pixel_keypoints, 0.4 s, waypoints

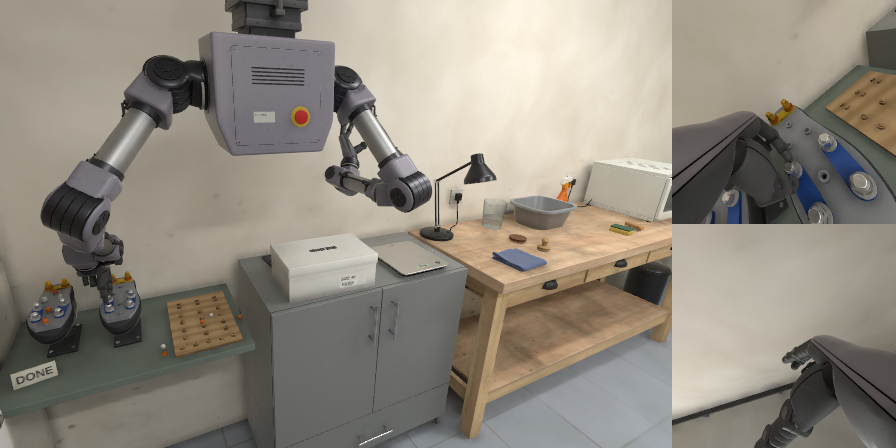R 99 -338 1372, 66 -74 10, -72 -59 37, 96, tips 15 -12 123, 26 105 124, 5 106 125, -16 106 122, -40 102 103. L -696 216 1166, -2 94 34, 38 32 -87, 10, tips 16 -29 124, 22 -63 125, 5 -45 63, -12 -43 56, -28 -40 51. Base. Camera 813, 3 -94 -34

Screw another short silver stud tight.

R504393500t500500500 L265552500275608503268603496t499501500i500499500m500501510r500502509l500502508 B500500500
